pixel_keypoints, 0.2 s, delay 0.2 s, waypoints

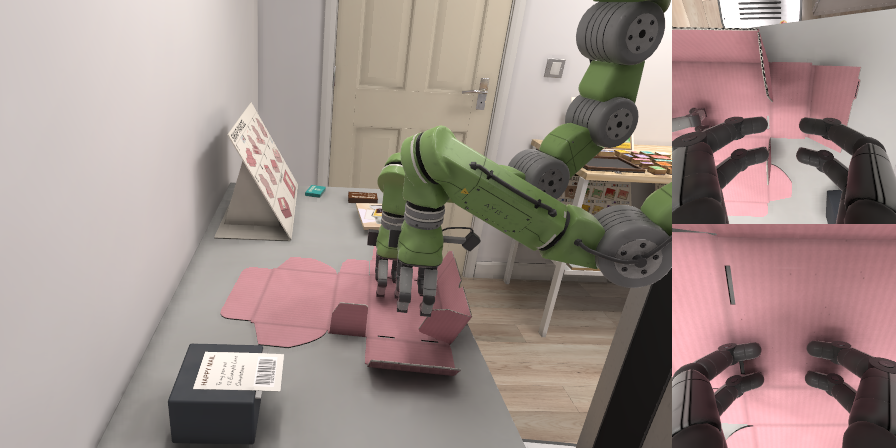R 110 140 1052, -7 92 39, -5 39 -92, 44, tips 18 -30 130, 18 30 130, -18 30 131, -18 -30 130. L 126 131 822, -5 90 42, -9 42 -90, 30, tips 18 22 131, 18 -24 130, -18 -24 131, -18 22 131. Base. Camera 543, 6 -91 -40

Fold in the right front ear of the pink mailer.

R556530506550592511552620501t500498502i500510505m500499500r500500502 L580512511573618514571599500t500495497i500512496m500512496r500489496 B500500500
